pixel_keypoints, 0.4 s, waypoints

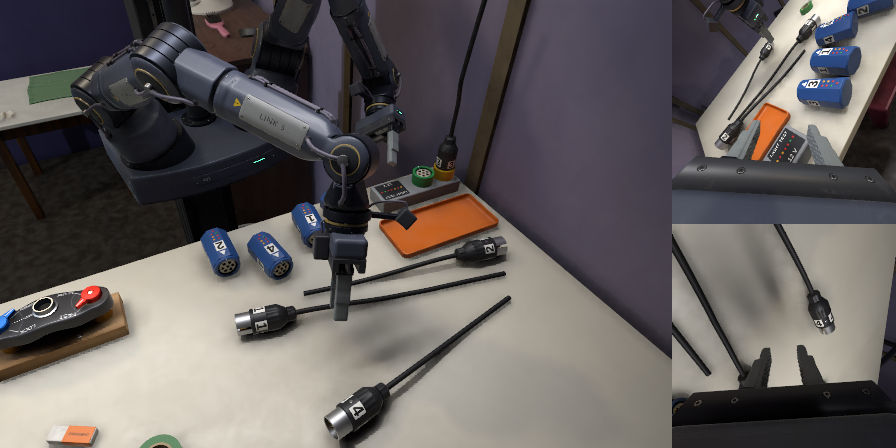R 4 124 687, -8 97 24, 13 25 -96, 34. L 92 -127 973, -5 93 -36, -70 23 68, 62. Camera 646, 1 -74 -67

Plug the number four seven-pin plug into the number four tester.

R508558455519664450538681453 L542340500
